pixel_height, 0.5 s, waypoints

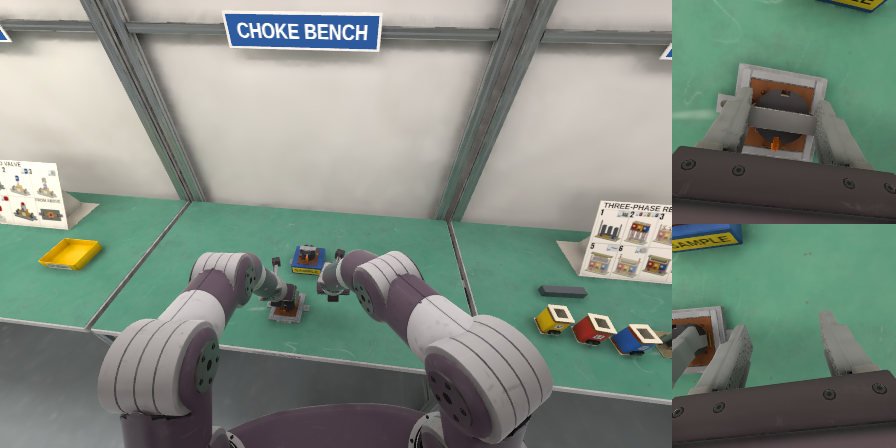R -7 761 486, 0 91 42, 100 1 -3, 68. L -170 816 502, 6 90 43, 99 -1 -12, 61. Base. Camera 884, 0 69 72, 100 0 0

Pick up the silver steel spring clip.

R333289123 L286295063500500500491 B500500500
